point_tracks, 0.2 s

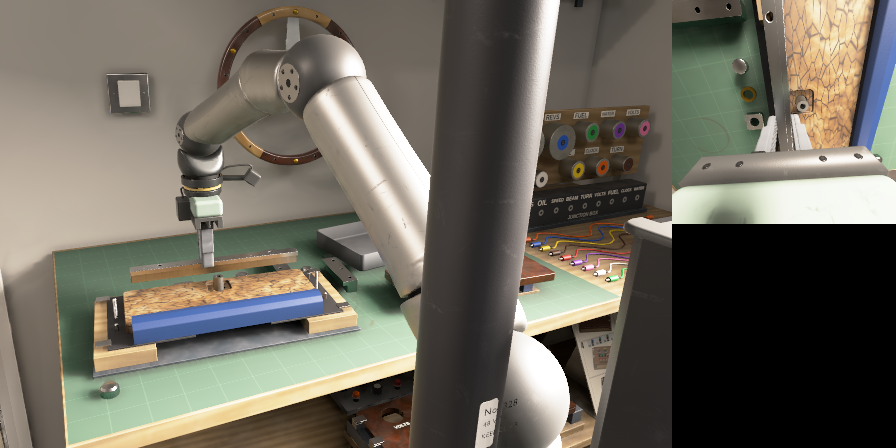R -233 60 1009, -3 94 33, 37 31 -88, 20. Base. Camera 1333, 2 -95 -32
0: (201.8, 191.8, 0.970)
1: (203.4, 252.2, 1.026)
2: (207.1, 260.4, 0.991)
base: (0.000, 0.000, 0.000)

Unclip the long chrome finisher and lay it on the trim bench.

0: (219.3, 182.8, 0.956)
1: (221.0, 246.4, 1.004)
2: (223.2, 250.4, 0.986)
